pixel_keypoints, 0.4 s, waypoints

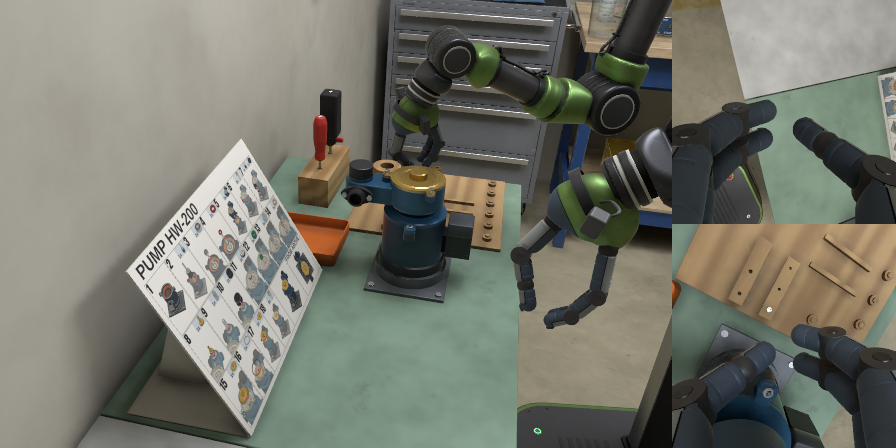R 159 -123 1296, 11 67 73, 92 -35 18, 11, tips 0 -15 145, 12 14 146, -12 13 146. L 227 89 720, -37 89 27, -83 -45 33, 13, tips 0 15 145, 12 -14 147, -12 -15 147. Base. Camera 740, 2 -85 -52

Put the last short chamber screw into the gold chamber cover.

R570422577564488572581480571t500500500i500500500m500500500 L757473500693611499717630501t500499499i500500500m500500500 B500500500
